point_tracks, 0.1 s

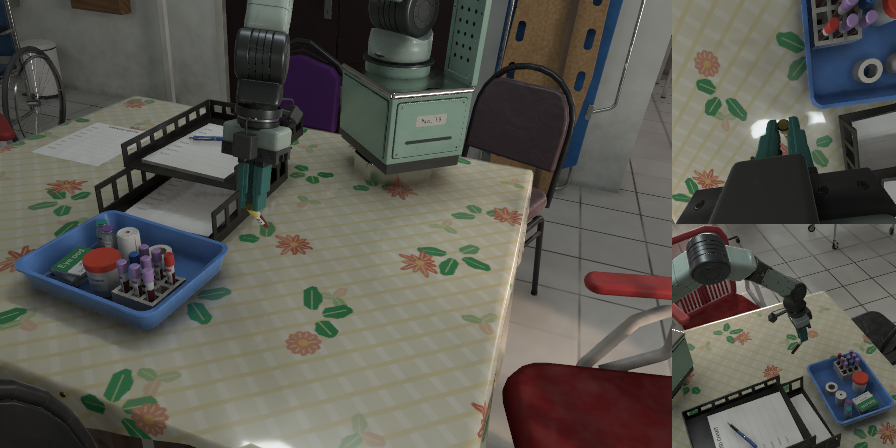R -133 -37 881, -12 93 36, -92 -23 30, 13. Camera 1316, 5 -87 -50
0: (256.8, 125.3, 0.838)
1: (260.9, 202.0, 0.876)
2: (242.7, 197.4, 0.886)

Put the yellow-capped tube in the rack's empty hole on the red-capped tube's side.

0: (243.7, 116.7, 0.835)
1: (238.2, 195.2, 0.856)
2: (227.1, 192.4, 0.863)
